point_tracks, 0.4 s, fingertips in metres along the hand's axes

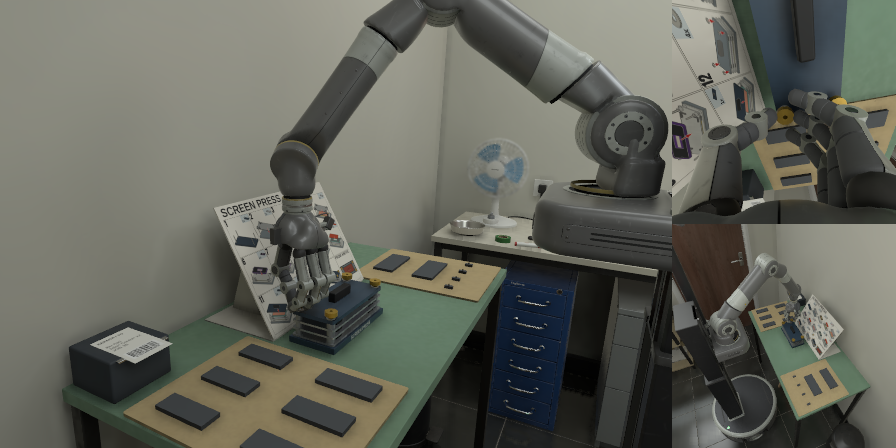R -75 146 971, 0 98 22, 73 15 -67, 21, tips 0 -21 175, 30 14 176, 0 23 179, -30 14 176. Base. Camera 481, 2 -97 -24
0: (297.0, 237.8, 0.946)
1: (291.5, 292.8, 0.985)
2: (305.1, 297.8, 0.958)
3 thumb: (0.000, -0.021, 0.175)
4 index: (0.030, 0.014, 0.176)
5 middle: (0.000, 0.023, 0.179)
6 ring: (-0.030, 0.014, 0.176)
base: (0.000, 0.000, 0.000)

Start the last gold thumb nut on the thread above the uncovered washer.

0: (299.1, 238.0, 0.947)
1: (298.4, 293.2, 0.985)
2: (299.0, 297.7, 0.960)
3 thumb: (0.000, -0.015, 0.173)
4 index: (0.030, 0.013, 0.176)
5 middle: (0.000, 0.011, 0.175)
